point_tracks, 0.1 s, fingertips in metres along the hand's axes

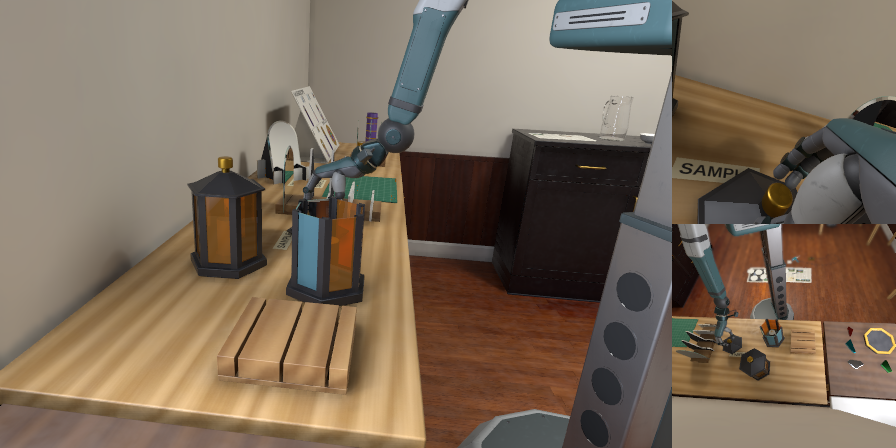R -39 -32 1040, -32 94 13, -80 -34 49, 41, tips 15 19 124, 21 74 126, 4 75 125. Base. Camera 1123, 5 -94 -33
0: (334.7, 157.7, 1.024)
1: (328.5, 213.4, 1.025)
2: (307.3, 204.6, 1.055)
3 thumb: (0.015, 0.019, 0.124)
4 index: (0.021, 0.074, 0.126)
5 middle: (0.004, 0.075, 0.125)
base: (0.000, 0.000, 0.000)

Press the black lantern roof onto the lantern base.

0: (334.9, 157.3, 1.025)
1: (325.1, 211.5, 1.030)
2: (310.9, 205.6, 1.050)
3 thumb: (0.015, 0.030, 0.124)
4 index: (0.021, 0.064, 0.125)
5 middle: (0.004, 0.064, 0.125)
